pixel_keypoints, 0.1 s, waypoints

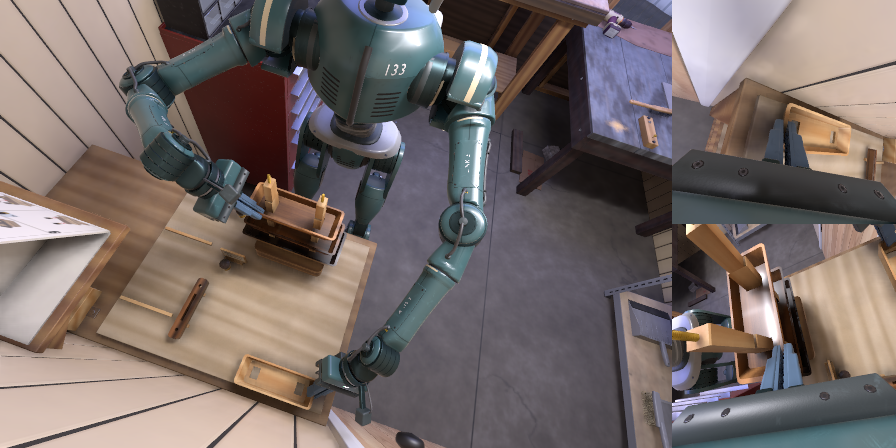R -171 -25 652, 47 39 79, -33 91 -25, 3. L -50 383 694, -65 60 47, -76 -50 -42, 4. Base. Camera 828, 12 -42 -90

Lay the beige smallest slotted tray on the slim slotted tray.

R377443512422478509419488512 L512719499475747502481749498 B500500500
